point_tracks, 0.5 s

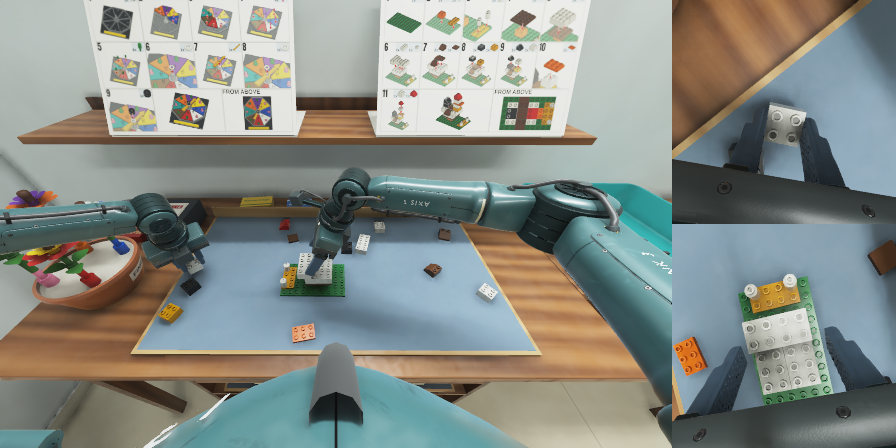R -55 76 530, -40 67 63, 3 -68 74, 73. L -374 102 583, -17 58 80, 77 -43 47, 30. Base. Head 0 42. Camera 511, 0 -74 -67
0: (331.8, 221.1, 0.454)
1: (309.7, 271.7, 0.495)
2: (313.7, 240.6, 0.564)
10: (172.2, 237.9, 0.487)
11: (201.6, 257.2, 0.595)
12: (180.8, 267.1, 0.571)
base: (0.000, 0.000, 0.000)
head: (0.000, 0.732)

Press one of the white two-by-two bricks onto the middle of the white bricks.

0: (361.2, 207.0, 0.514)
1: (341.0, 252.6, 0.561)
2: (346.4, 227.4, 0.629)
10: (221.7, 228.0, 0.466)
11: (233.4, 254.7, 0.562)
12: (226.5, 259.9, 0.550)
head: (0.002, 0.732)
